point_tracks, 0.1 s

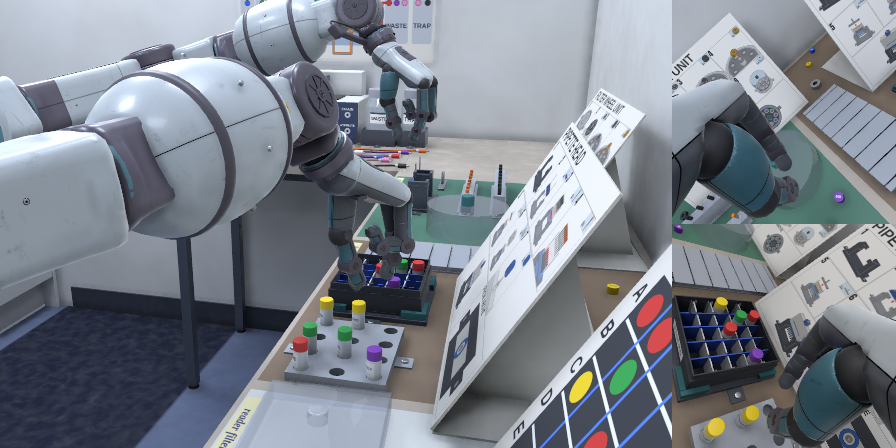R 47 60 844, 5 95 31, 86 -20 48, 12, tips 21 35 153, 23 81 155, 9 54 90. L 134 -176 1249, -1 95 30, -87 -16 47, 1, tips 21 -42 153, 24 -73 155, 9 -55 93. Camera 407, 0 -95 -30
0: (369.1, 178.9, 0.807)
1: (361.3, 272.1, 0.836)
2: (382.0, 266.4, 0.851)
3: (0.021, 0.035, 0.153)
4: (0.023, 0.081, 0.155)
5: (0.009, 0.054, 0.090)
10: (408.2, 66.7, 1.213)
11: (400.3, 130.6, 1.254)
12: (410.4, 131.6, 1.244)
13: (0.021, -0.042, 0.153)
14: (0.024, -0.073, 0.155)
15: (0.009, -0.055, 0.093)

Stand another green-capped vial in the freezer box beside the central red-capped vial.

0: (358.5, 187.7, 0.774)
1: (351.6, 284.8, 0.802)
2: (367.9, 275.8, 0.826)
3: (0.021, 0.034, 0.153)
5: (0.009, 0.055, 0.092)
10: (408.1, 66.6, 1.213)
11: (400.4, 130.5, 1.254)
12: (410.3, 131.5, 1.244)
